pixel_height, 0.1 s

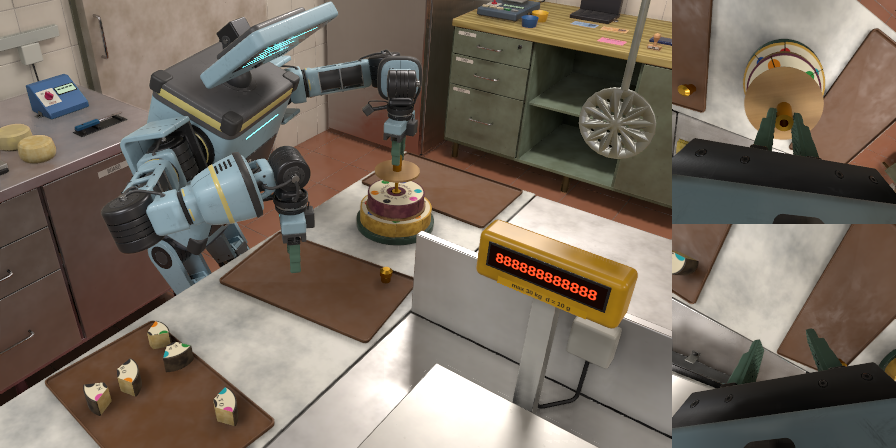R -95 790 1102, 0 100 0, -15 0 99, 61. L 159 793 1557, 0 100 0, 42 0 91, 22. Base. Camera 1003, 0 54 84, 100 1 0

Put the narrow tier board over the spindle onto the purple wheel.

R293256213 L397158206500500500491
